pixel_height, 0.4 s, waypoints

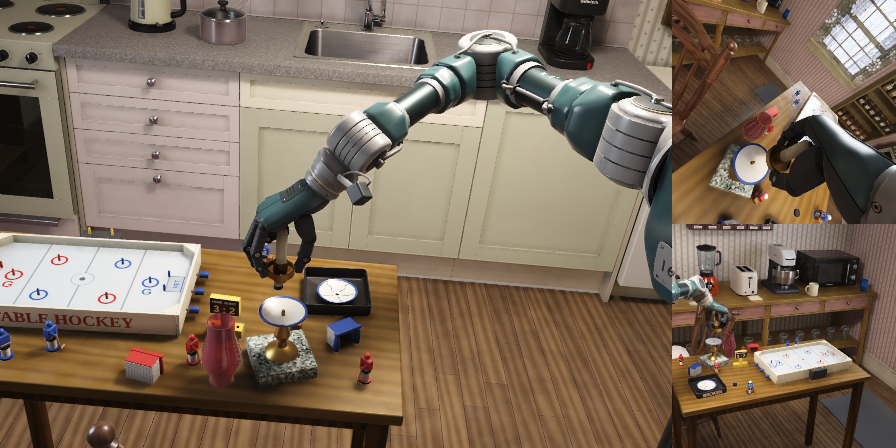R -41 594 882, -2 100 0, -98 -1 -19, 37, tips 15 21 124, 24 73 125, 7 72 125, -10 43 56, -22 41 51. Camera 770, 4 50 86, 100 -7 0

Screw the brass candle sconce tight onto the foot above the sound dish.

R284267185499489499486t502520495i499491498m500491497r500500500l500500500
